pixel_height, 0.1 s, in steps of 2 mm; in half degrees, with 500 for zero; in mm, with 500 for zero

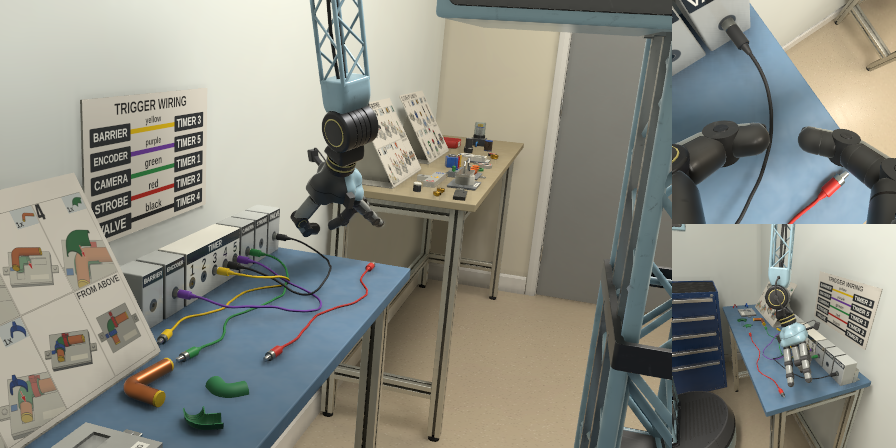R -3 409 1522, -14 86 48, 85 -15 51, 23, tips 0 -24 158, 30 123 158, 0 22 160, -30 124 158. Camera 1350, 2 25 97, 100 -6 0

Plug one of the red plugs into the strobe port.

R336235467499529500501t500499500i500500500m500500500r500501499
